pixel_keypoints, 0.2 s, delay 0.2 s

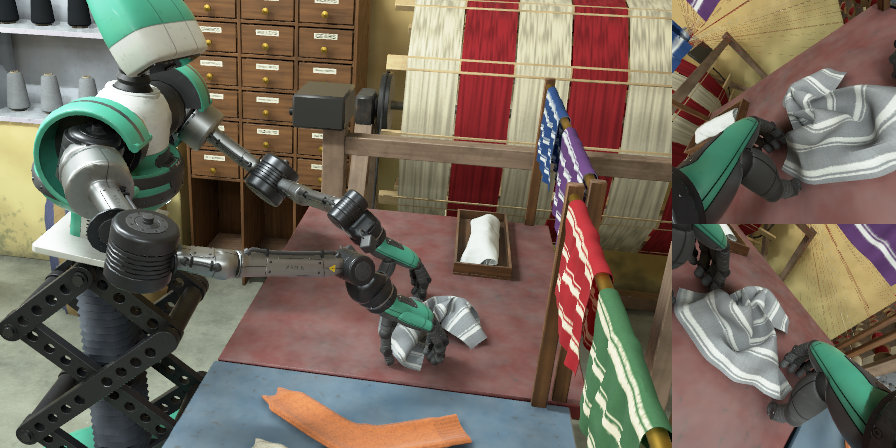R 128 228 1270, 3 92 40, 97 -12 22, 56, tips 15 11 124, 21 82 125, 4 82 125, -13 83 122, -27 85 109. L 130 150 1458, 1 92 40, -99 8 -15, 56, tips 15 -11 124, 21 -82 126, 4 -82 125, -13 -82 122, -28 -85 110. Base. Camera 1513, 3 -92 -39

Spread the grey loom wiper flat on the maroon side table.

R573606501552700501590690500t501502500i500498500m500498500r500498500l500498500 L565532501547615501581610501t501498500i500502500m500502500r500502500l500501500 B500500500
